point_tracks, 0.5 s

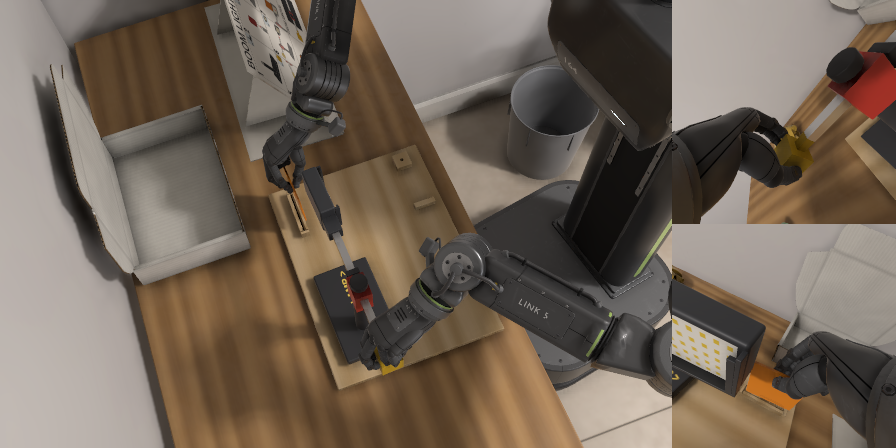R -77 -69 1359, 18 73 66, -94 32 -10, 0, tips 13 34 104, 19 44 105, 5 45 105, -8 34 50, -18 33 45. L 75 191 1141, -1 70 71, 92 -27 28, 30, tips 12 -16 104, 20 -59 105, 5 -59 105, -8 -36 47, -19 -35 42. Base. Camera 1289, -7 -46 -89
0: (274.6, 127.5, 1.279)
1: (296.0, 181.5, 1.360)
2: (285.1, 185.1, 1.358)
3: (0.013, 0.034, 0.104)
4: (0.019, 0.044, 0.105)
5: (0.005, 0.045, 0.105)
6: (-0.008, 0.034, 0.050)
7: (-0.018, 0.033, 0.045)
10: (390.8, 302.2, 1.056)
11: (401.5, 348.4, 1.148)
12: (370.4, 359.4, 1.134)
13: (0.012, -0.016, 0.104)
14: (0.020, -0.059, 0.105)
15: (0.005, -0.059, 0.105)
16: (-0.008, -0.036, 0.047)
17: (-0.019, -0.035, 0.042)
base: (0.000, 0.000, 0.000)

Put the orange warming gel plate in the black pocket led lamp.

0: (289.1, 50.7, 1.182)
1: (307.5, 113.1, 1.266)
2: (295.8, 116.6, 1.263)
3: (0.014, 0.044, 0.100)
4: (0.018, 0.037, 0.103)
5: (0.005, 0.041, 0.103)
6: (-0.008, 0.035, 0.048)
7: (-0.018, 0.034, 0.043)
10: (390.9, 301.8, 1.055)
11: (397.1, 349.7, 1.146)
12: (375.2, 357.4, 1.136)
13: (0.012, -0.028, 0.102)
14: (0.019, -0.053, 0.104)
15: (0.005, -0.054, 0.104)
16: (-0.008, -0.035, 0.047)
17: (-0.018, -0.035, 0.042)
